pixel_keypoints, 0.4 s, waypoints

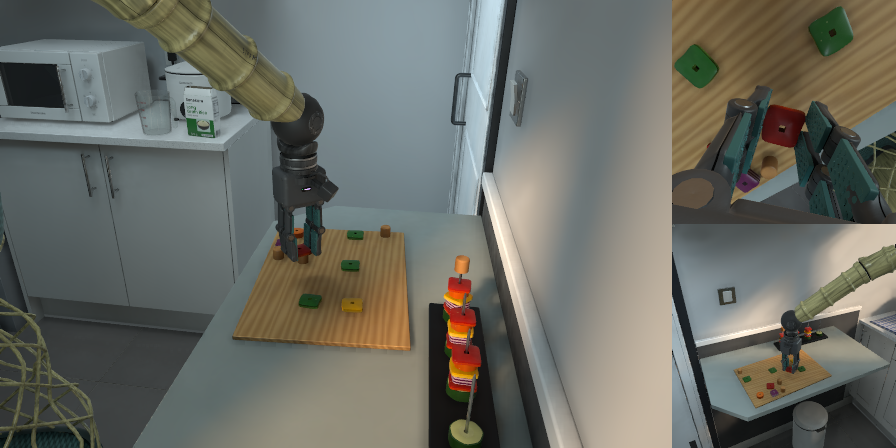R -64 37 962, -1 90 43, -87 21 -44, 34. Camera 525, 1 -90 -43

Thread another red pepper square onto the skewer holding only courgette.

R490426401500521410478533403
